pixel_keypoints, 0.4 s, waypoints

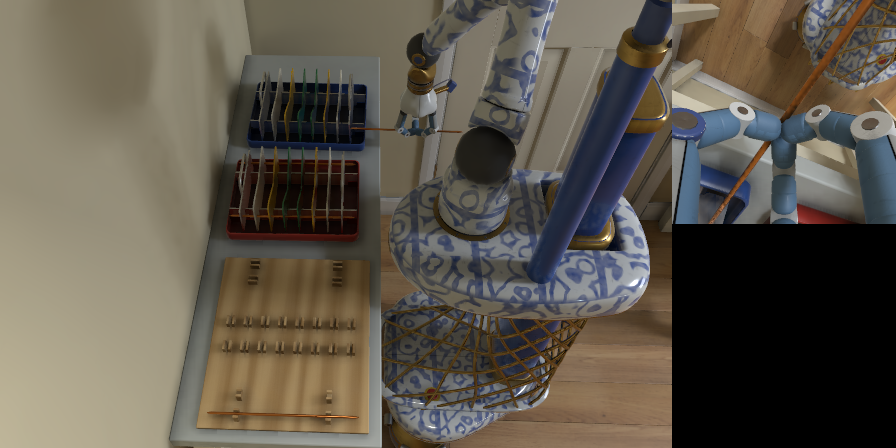R 197 -226 1539, 3 59 80, -6 80 -59, 0, tips 0 -11 131, 5 3 132, -6 3 132. Base. Camera 1143, -2 -60 -80

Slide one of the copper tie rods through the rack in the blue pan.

R561309502559357503559369500t500512491i483490483m517490484 B500500500
